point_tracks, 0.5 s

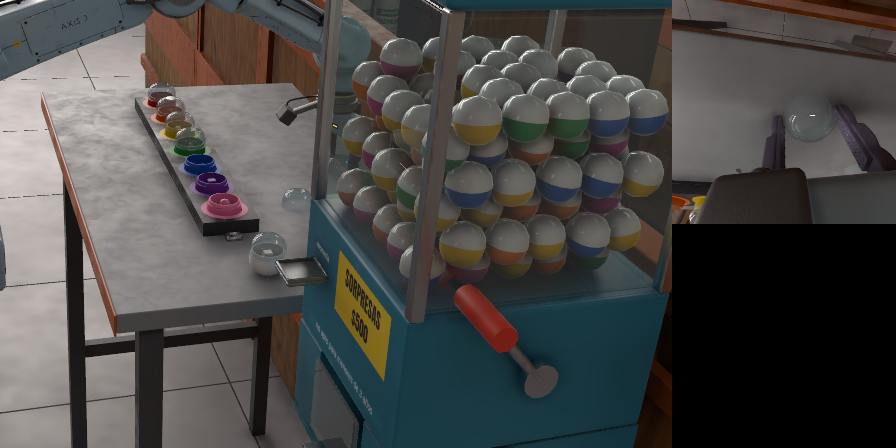R -7 -112 1820, -8 90 43, 64 38 -67, 50. Base. Camera 703, 8 -90 -43
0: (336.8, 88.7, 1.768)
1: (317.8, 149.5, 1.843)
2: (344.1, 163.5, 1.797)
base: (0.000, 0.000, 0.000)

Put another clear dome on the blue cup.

0: (334.8, 83.5, 1.763)
1: (316.6, 145.0, 1.837)
2: (341.5, 158.2, 1.793)
